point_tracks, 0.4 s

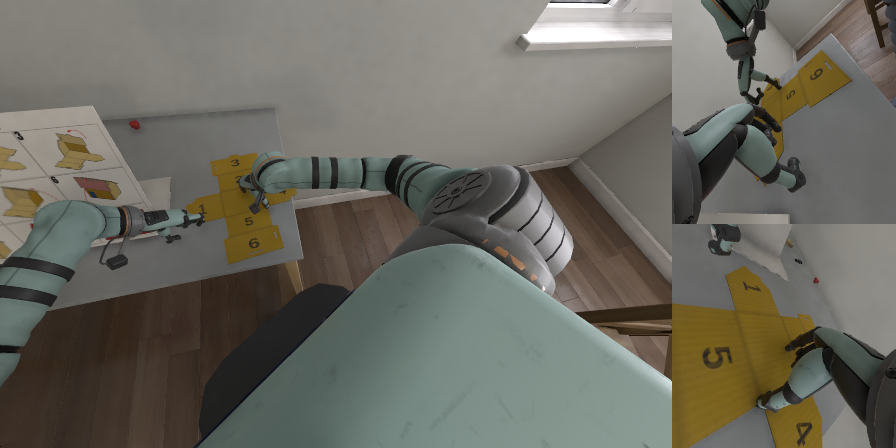R -236 -75 657, -9 45 89, -82 -54 20, 50, tips 12 -1 104, 13 86 104, 5 37 62. L -374 20 575, -1 39 92, -78 57 -25, 28, tips 13 -12 91, 13 -68 91, 5 -37 62. Base. Camera 583, 9 -45 -89
0: (243.2, 170.3, 0.550)
1: (263.6, 203.6, 0.650)
2: (245.8, 191.2, 0.664)
3: (0.012, -0.001, 0.104)
4: (0.013, 0.086, 0.104)
5: (0.005, 0.037, 0.062)
10: (155.4, 210.0, 0.465)
11: (180.4, 236.3, 0.569)
12: (198.2, 225.4, 0.582)
13: (0.013, -0.012, 0.091)
14: (0.013, -0.068, 0.091)
15: (0.005, -0.037, 0.062)
base: (0.000, 0.000, 0.000)

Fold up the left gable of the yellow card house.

0: (246.7, 182.7, 0.540)
1: (267.6, 214.0, 0.641)
2: (247.6, 202.4, 0.652)
3: (0.016, -0.003, 0.104)
5: (0.005, 0.037, 0.063)
10: (158.2, 213.7, 0.477)
11: (182.0, 238.9, 0.581)
12: (199.5, 228.1, 0.593)
15: (0.005, -0.037, 0.063)
